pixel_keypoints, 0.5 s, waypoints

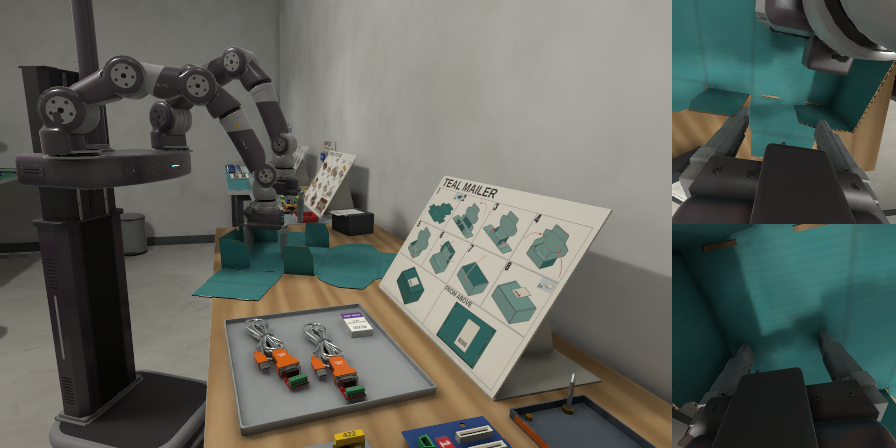R -201 81 1144, -2 97 22, 99 5 -12, 93. L -163 -21 1243, -3 97 22, -99 -7 14, 94. Base. Camera 355, 3 -97 -22

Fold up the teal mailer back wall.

R428485501409545501450548500 L472426490459487490495482487 B500500500
